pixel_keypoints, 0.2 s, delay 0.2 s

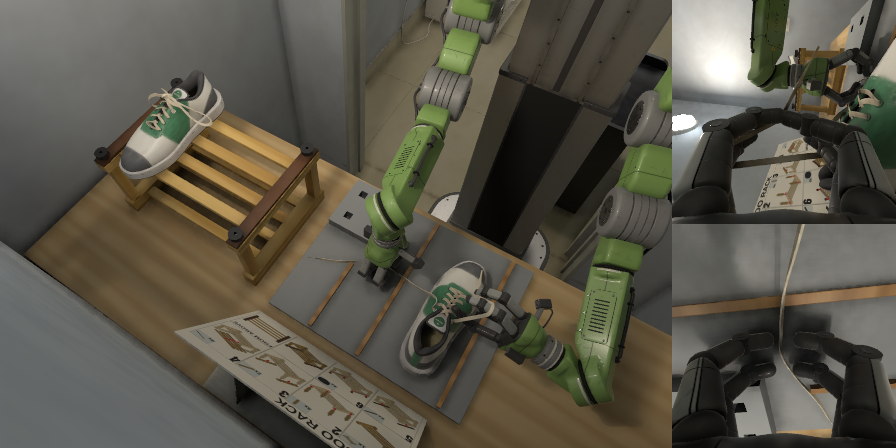R 109 98 1102, 4 49 87, -61 71 -37, 18, tips 19 -17 131, 18 17 131, -18 17 131, -18 -17 131. L 248 140 893, -81 -57 13, -13 38 91, 0, tips 17 3 130, 18 -7 132, -18 -40 147, -18 32 146. Base. Camera 1024, -4 -49 -87

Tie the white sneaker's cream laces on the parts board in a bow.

R549530506552554507540575504t500500500i500501500m500500500r500500500 L687668500t501484486i500528476m500498500r500500500 B500500500
